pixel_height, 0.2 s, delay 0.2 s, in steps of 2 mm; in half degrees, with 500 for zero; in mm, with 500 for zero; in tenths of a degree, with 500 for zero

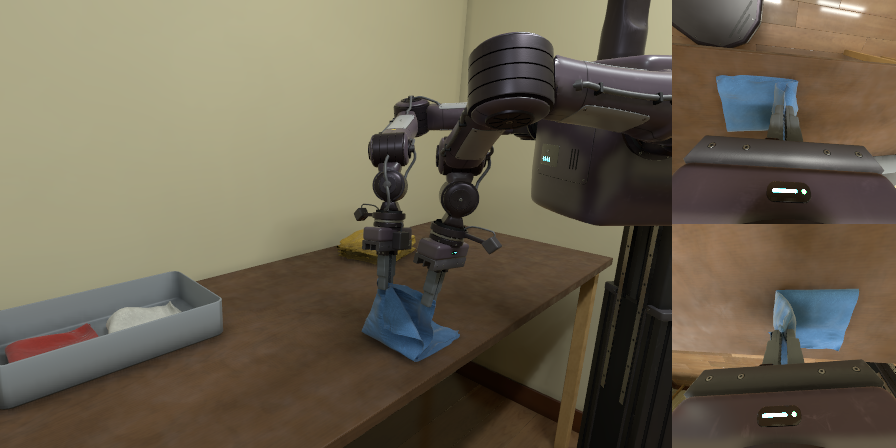R 112 351 875, -3 98 -20, 71 16 69, 8. L 189 351 797, -20 98 -2, -71 -16 -68, 2. Base. Camera 1271, 0 25 97, 100 -2 0

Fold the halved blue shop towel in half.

R391287452495500502499 L434303452497500505498 B500500500
